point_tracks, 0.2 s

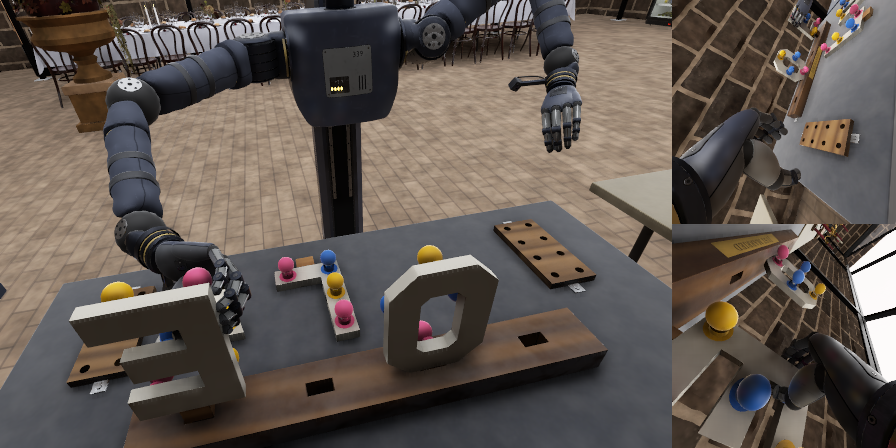R -160 121 436, 20 56 -81, 98 -15 15, 37, tips 15 23 124, 21 75 125, 4 75 125, -12 75 122, -28 72 109. L 504 -181 840, 15 98 13, 59 -19 79, 57, tips 15 -11 124, 21 -83 125, 4 -83 126, -13 -83 122, -27 -86 109. Base. Camera 553, -6 -82 -57
0: (208.5, 260.1, 0.533)
1: (175.8, 328.6, 0.432)
2: (225.3, 319.7, 0.440)
3: (0.015, 0.023, 0.124)
4: (0.021, 0.075, 0.125)
5: (0.004, 0.075, 0.125)
6: (-0.012, 0.075, 0.122)
7: (-0.028, 0.072, 0.109)
10: (549.9, 91.0, 0.825)
11: (555.7, 144.1, 0.871)
12: (551.9, 144.9, 0.810)
13: (0.015, -0.011, 0.124)
14: (0.021, -0.083, 0.125)
15: (0.004, -0.083, 0.126)
16: (-0.013, -0.083, 0.122)
17: (-0.027, -0.086, 0.109)
base: (0.000, 0.000, 0.000)

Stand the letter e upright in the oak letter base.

0: (209.1, 262.4, 0.536)
1: (183.1, 329.9, 0.436)
2: (219.7, 323.4, 0.443)
3: (0.015, 0.069, 0.102)
4: (0.020, 0.047, 0.117)
5: (0.005, 0.063, 0.122)
6: (-0.013, 0.068, 0.120)
7: (-0.027, 0.071, 0.109)
10: (549.9, 90.9, 0.826)
11: (555.7, 144.0, 0.871)
12: (551.9, 144.7, 0.810)
17: (-0.028, -0.086, 0.109)
